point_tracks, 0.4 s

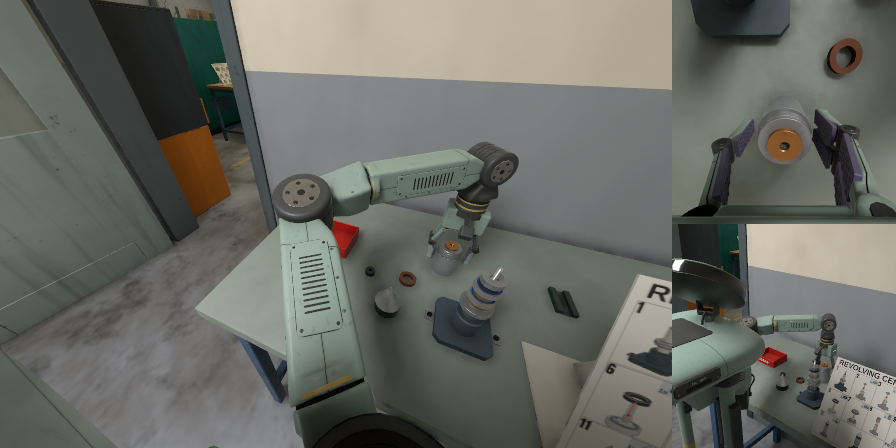R 294 77 584, 0 78 62, -91 -26 33, 75. Base. Camera 481, 0 -78 -62
0: (464.2, 215.5, 0.510)
1: (467.6, 258.2, 0.569)
2: (428.7, 247.2, 0.600)
base: (0.000, 0.000, 0.000)

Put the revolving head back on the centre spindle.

0: (464.3, 215.7, 0.509)
1: (461.5, 256.6, 0.573)
2: (434.5, 248.9, 0.594)
